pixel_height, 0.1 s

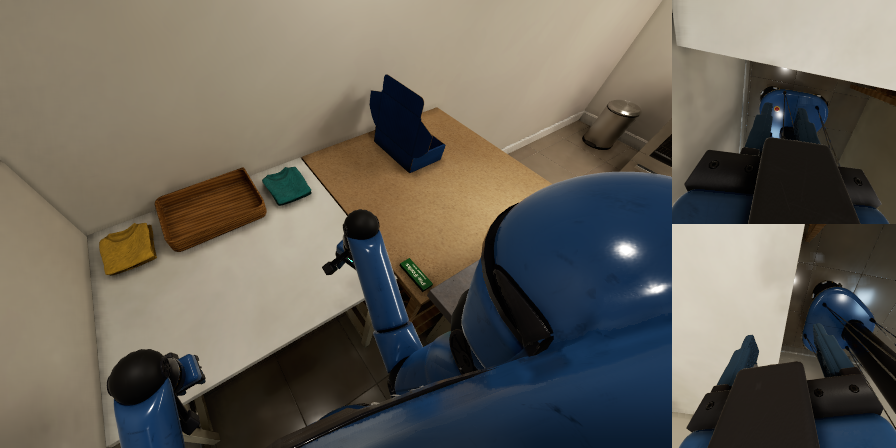R 48 731 409, -3 100 6, 77 6 -63, 74. L -314 713 130, -8 99 14, 85 0 52, 31. Base. Head -31 52. Camera 946, 0 78 62, 100 0 0

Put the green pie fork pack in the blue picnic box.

R358269211499516500500 L189382233 B500500500
